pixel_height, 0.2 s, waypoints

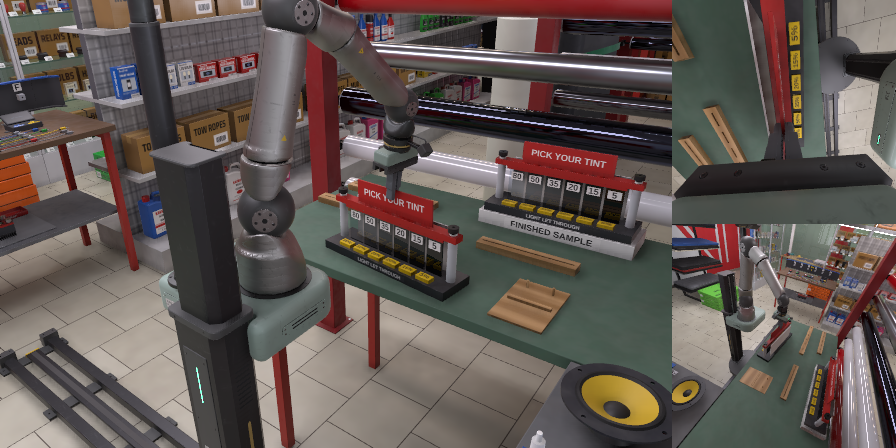R 118 521 1250, -8 99 8, -72 0 -69, 3. Base. Camera 715, -2 43 90, 100 4 0

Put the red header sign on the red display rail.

R391193194499500500497
